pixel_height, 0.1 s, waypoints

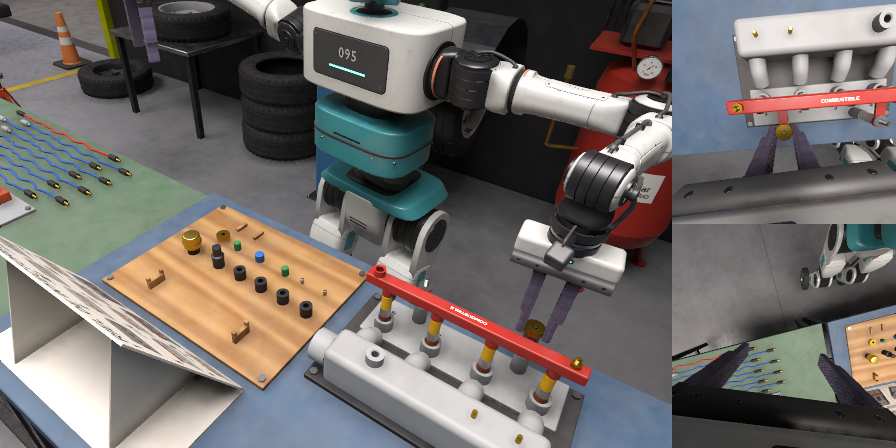R -442 343 1142, 0 100 0, 54 0 -84, 128. L 322 537 476, 0 100 0, -86 0 51, 27. Base. Camera 651, 2 60 80, 100 -4 0

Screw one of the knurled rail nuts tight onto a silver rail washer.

R145048308501499500500 L535326115500499500507 B500500500
